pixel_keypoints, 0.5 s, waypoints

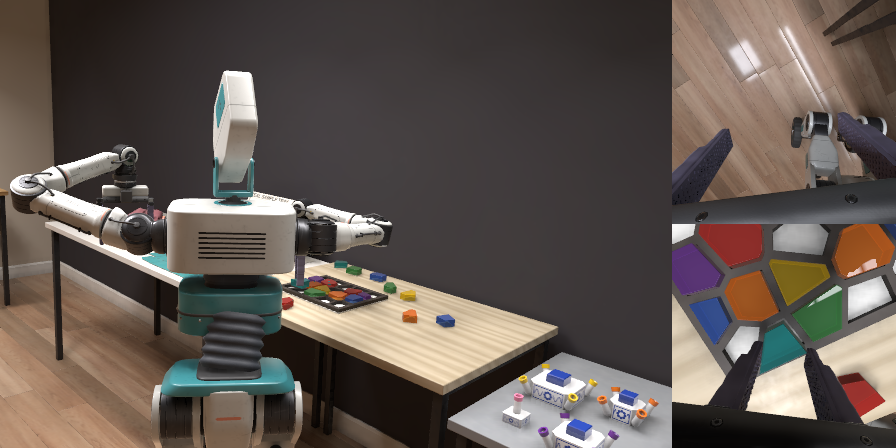R -130 197 2104, -5 98 19, 17 20 -97, 51. L -645 48 1831, -5 98 19, 91 -3 40, 128. Base. Camera 656, 5 -98 -19

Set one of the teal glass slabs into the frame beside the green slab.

R464536500461582498464589503 L290464500 B500500500
